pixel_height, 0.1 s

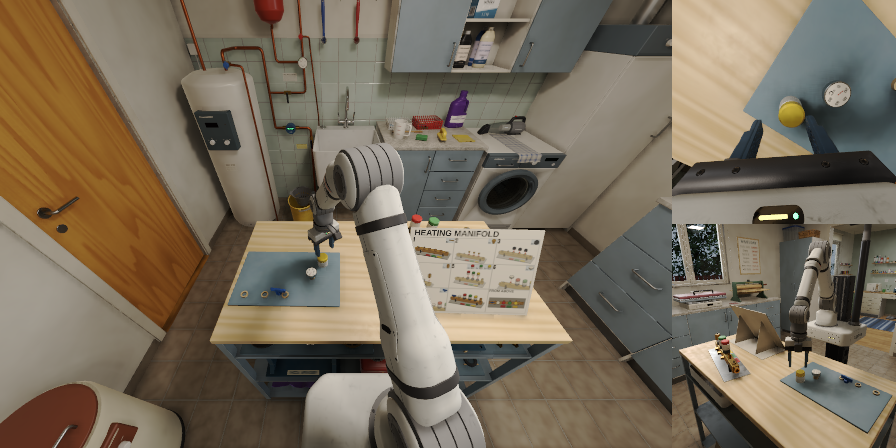R -44 661 586, 0 100 1, -77 1 -64, 58. Base. Head 0 42. Camera 753, 0 67 74, 100 0 0

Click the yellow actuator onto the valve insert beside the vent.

R321250082500498500500 B500500500
